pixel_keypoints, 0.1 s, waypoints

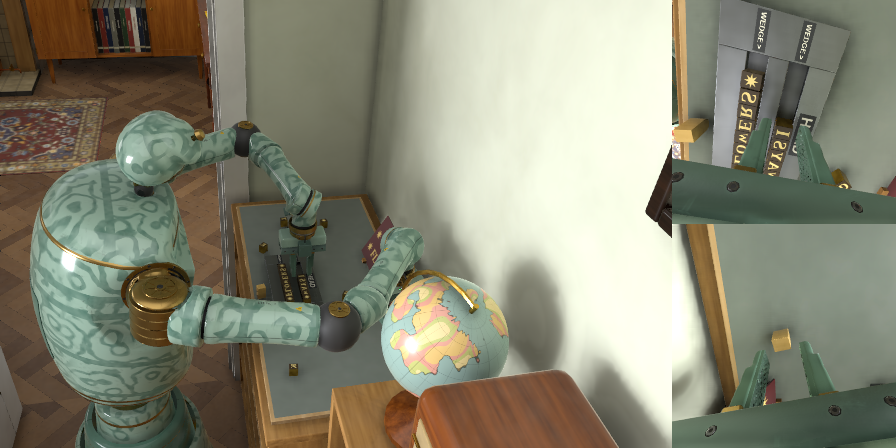R 130 216 1488, -6 81 58, -91 20 -37, 35. L -89 118 1630, -6 82 57, 98 -7 21, 29. Base. Camera 1941, 5 -82 -58

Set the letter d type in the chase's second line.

R560578500 L468507495476562495457565495 B500499500
